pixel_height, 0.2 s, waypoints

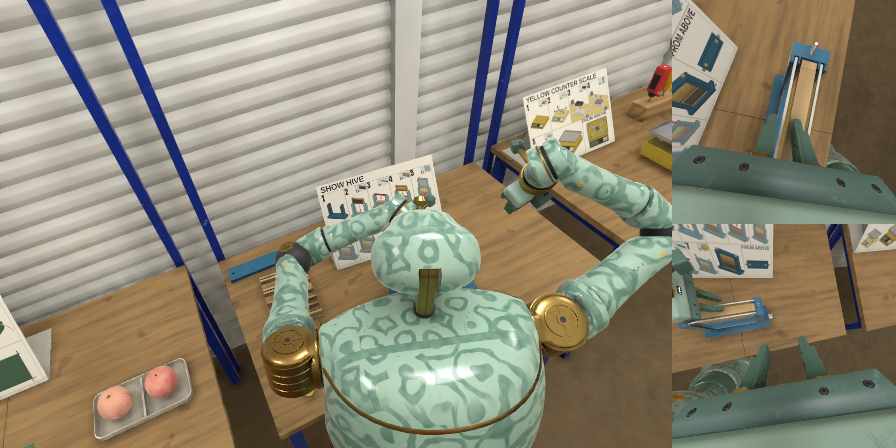R 365 694 739, 4 89 44, 87 -25 43, 40. L 179 910 815, 43 88 21, 44 0 -90, 20. Base. Camera 1139, -7 70 71, 100 9 0

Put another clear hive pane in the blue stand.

R517202444 L427245228500500500501 B500500500
